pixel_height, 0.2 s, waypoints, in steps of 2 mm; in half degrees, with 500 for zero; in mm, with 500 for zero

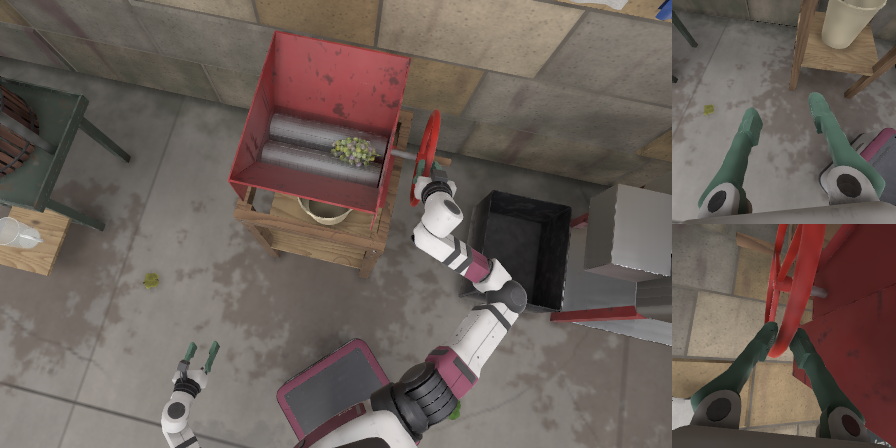R 226 1027 401, 1 63 78, -99 -12 12, 17. L -404 1348 -47, 11 60 79, 97 -25 5, 60. Camera 1916, -1 97 24, 100 1 0

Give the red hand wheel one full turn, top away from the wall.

R422182430509498497491 L203347284500500500500
